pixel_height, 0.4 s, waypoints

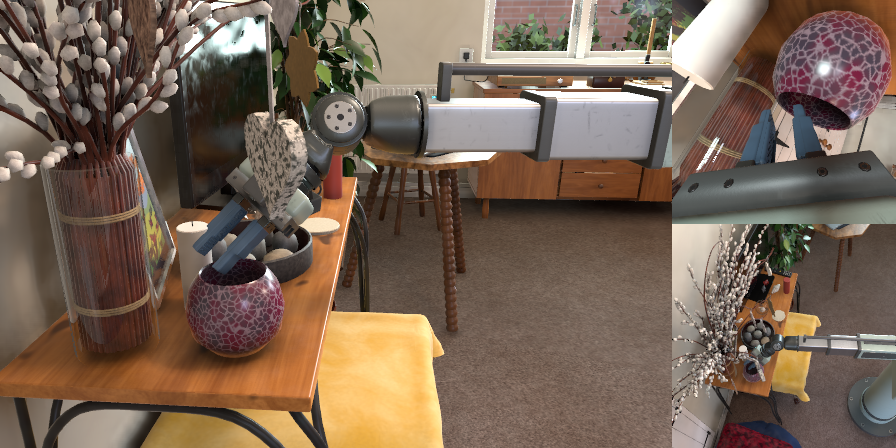R -147 261 629, -68 64 -35, 72 52 -45, 24. Camera 377, 0 34 94, 100 1 0

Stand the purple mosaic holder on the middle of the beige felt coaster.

R207269091
